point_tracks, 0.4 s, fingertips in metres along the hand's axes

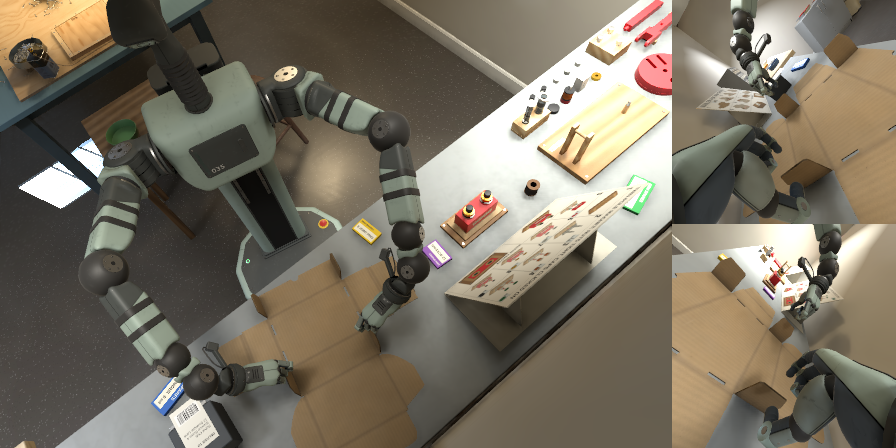R -138 353 1069, 28 42 86, 93 -33 -14, 29, tips 13 11 91, 13 68 91, 5 37 63, -8 33 56. L 90 232 1091, 5 53 84, 77 -56 31, 29, tips 13 -11 91, 13 -68 91, 5 -37 62, -9 -34 55. Base. Camera 1170, -15 -45 -88
0: (254.3, 365.2, 0.965)
1: (266.9, 375.8, 1.072)
2: (285.9, 369.9, 1.065)
3 thumb: (0.013, 0.011, 0.091)
4 index: (0.013, 0.068, 0.091)
5 middle: (0.005, 0.037, 0.063)
6 ring: (-0.008, 0.033, 0.056)
10: (373.9, 300.1, 0.990)
11: (380.2, 313.3, 1.099)
12: (365.0, 326.1, 1.084)
13 thumb: (0.013, -0.011, 0.091)
14 index: (0.013, -0.068, 0.091)
15 middle: (0.005, -0.037, 0.062)
16 ring: (-0.009, -0.034, 0.055)
base: (0.000, 0.000, 0.000)

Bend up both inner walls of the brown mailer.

0: (220.1, 365.4, 0.976)
1: (235.3, 376.0, 1.083)
2: (253.8, 369.0, 1.078)
3 thumb: (0.013, 0.011, 0.090)
5 middle: (0.005, 0.036, 0.063)
10: (393.1, 272.3, 1.012)
11: (398.1, 287.8, 1.121)
12: (382.5, 299.4, 1.107)
13 thumb: (0.013, -0.011, 0.090)
14 index: (0.013, -0.067, 0.091)
15 middle: (0.006, -0.036, 0.063)
16 ring: (-0.009, -0.034, 0.056)
